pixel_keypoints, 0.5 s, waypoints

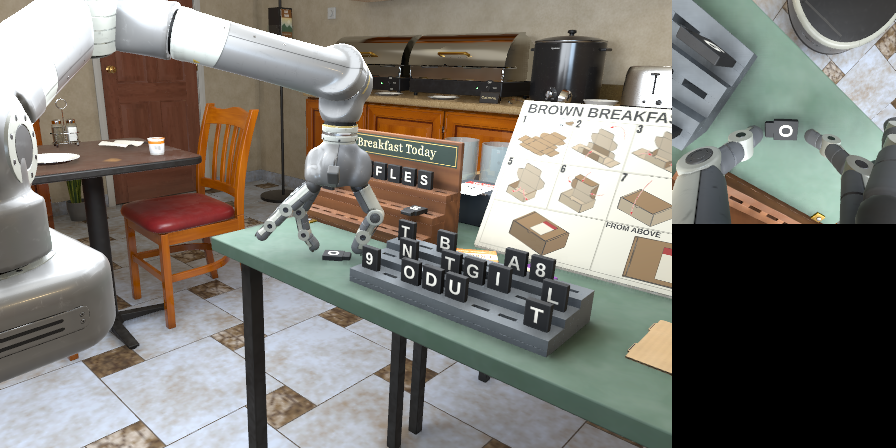R -1 29 955, -4 95 29, -99 -8 12, 56, tips 0 -41 175, 30 124 157, 0 38 178, -30 125 157. Base. Camera 340, 1 -96 -29

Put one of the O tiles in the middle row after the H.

R501389487522494487476489488t500500500i500500500m500500500r500499500
